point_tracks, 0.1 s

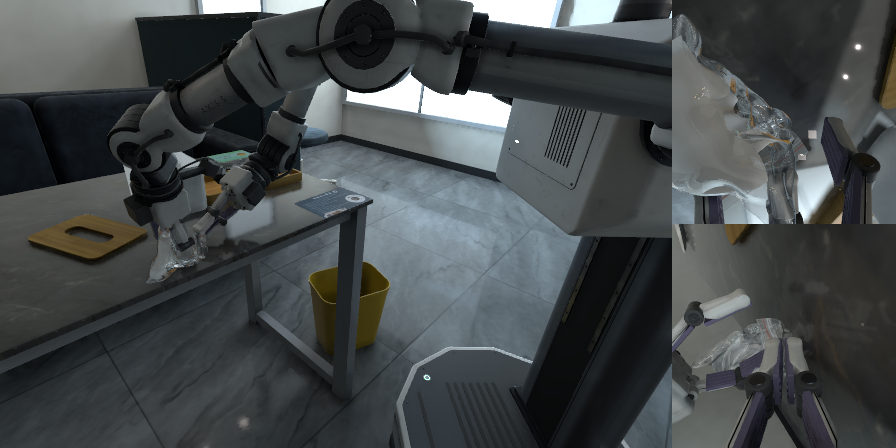R -248 10 666, -57 73 -38, 29 60 74, 1. L -285 34 620, -17 66 73, -77 -55 33, 60. Camera 1096, 4 -89 -45
0: (245.4, 184.1, 0.711)
1: (199.9, 224.7, 0.658)
2: (206.3, 231.4, 0.674)
10: (158.8, 192.3, 0.532)
11: (158.4, 229.3, 0.633)
12: (186.7, 255.5, 0.607)

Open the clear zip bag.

0: (245.3, 184.3, 0.711)
1: (200.0, 225.1, 0.659)
2: (206.0, 231.4, 0.674)
10: (160.0, 195.9, 0.535)
11: (159.2, 232.0, 0.635)
12: (187.4, 258.3, 0.609)
